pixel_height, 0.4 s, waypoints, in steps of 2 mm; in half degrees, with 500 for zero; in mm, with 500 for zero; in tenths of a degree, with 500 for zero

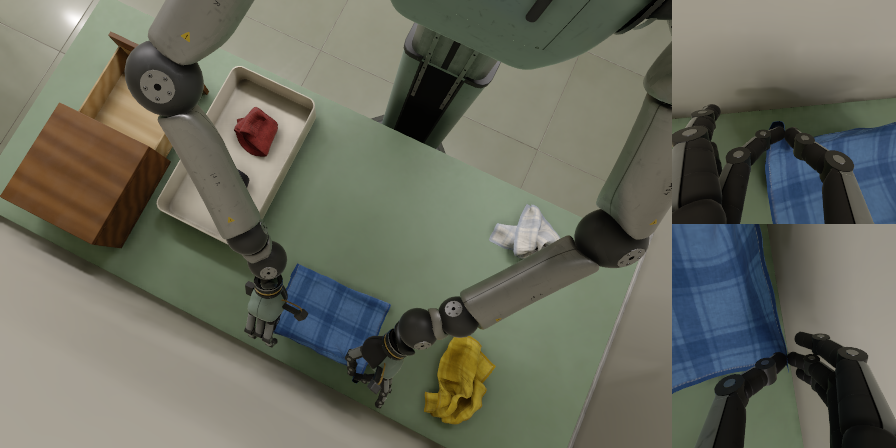R -156 907 -123, -9 74 -66, -42 -63 -65, 0, tips 0 -6 142, 23 21 147, 0 11 144, -23 21 147. L 47 903 -224, -48 70 -53, -78 -6 62, 0, tips 0 10 145, 23 -78 145, 0 -6 148, -23 -87 142. Base. Camera 1783, 0 99 14, 100 0 0

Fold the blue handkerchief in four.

R270327439t500510495i500500500m500485493r500500500 L356372441t500473483i500500500m500542468r500498498 B500500500
